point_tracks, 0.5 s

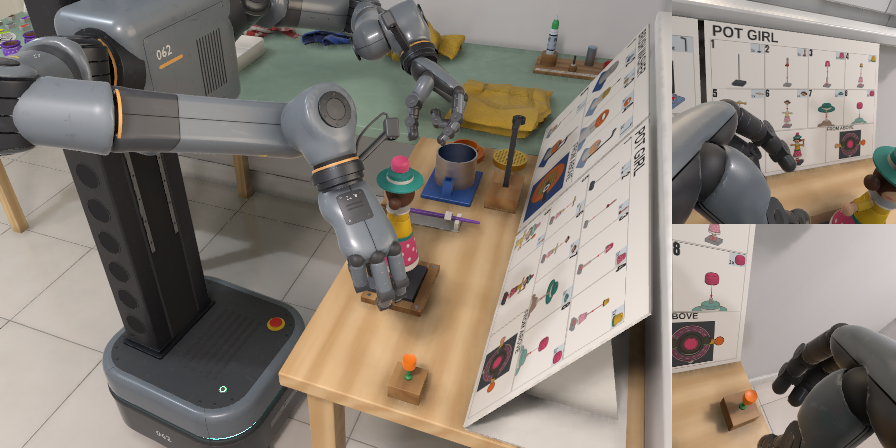R 58 74 767, 15 76 63, 32 57 -76, 36, tips 16 20 123, 26 73 124, 6 73 125, -13 40 66. L 151 -144 971, -30 95 -13, -90 -24 36, 19, tips 17 -21 123, 26 -71 125, 6 -43 75, -13 -40 67. Base. Camera 680, -3 -80 -60
0: (369.9, 207.4, 0.692)
1: (372.2, 266.9, 0.788)
2: (388.6, 295.0, 0.746)
3: (0.016, 0.020, 0.123)
4: (0.026, 0.073, 0.124)
5: (0.006, 0.073, 0.125)
6: (-0.013, 0.040, 0.066)
10: (448.9, 66.3, 0.986)
11: (417.0, 131.8, 0.978)
12: (440.3, 136.3, 0.963)
13: (0.017, -0.021, 0.123)
14: (0.026, -0.071, 0.125)
15: (0.006, -0.043, 0.075)
16: (-0.013, -0.040, 0.067)
base: (0.000, 0.000, 0.000)

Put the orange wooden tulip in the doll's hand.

0: (376.0, 281.0, 0.691)
1: (381.7, 330.8, 0.788)
2: (397.8, 362.5, 0.745)
6: (-0.013, 0.040, 0.067)
10: (449.0, 66.3, 0.986)
11: (416.9, 131.8, 0.978)
12: (440.5, 136.3, 0.963)
14: (0.026, -0.071, 0.124)
15: (0.006, -0.044, 0.074)
